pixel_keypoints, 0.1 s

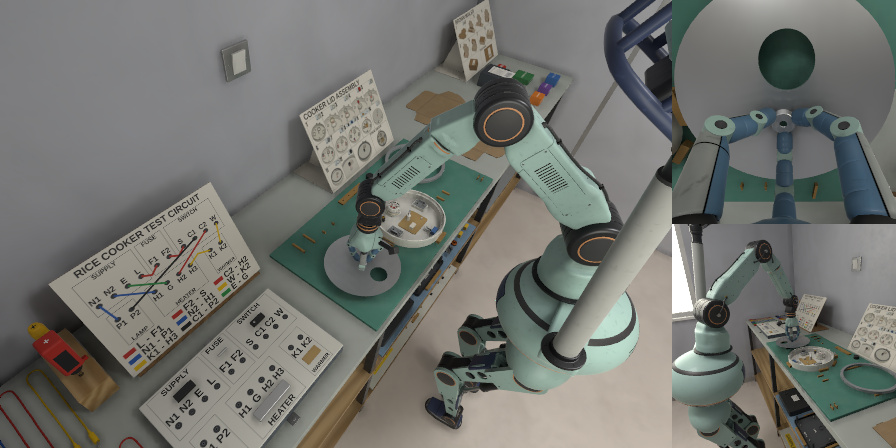R 79 106 1138, -3 67 74, -93 26 -27, 19, tips 0 -18 146, 15 9 146, -15 9 146. Base. Camera 967, 4 -67 -74

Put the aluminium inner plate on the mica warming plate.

R531502486532542485524545490t500513494i486490492m514490492 B500500500
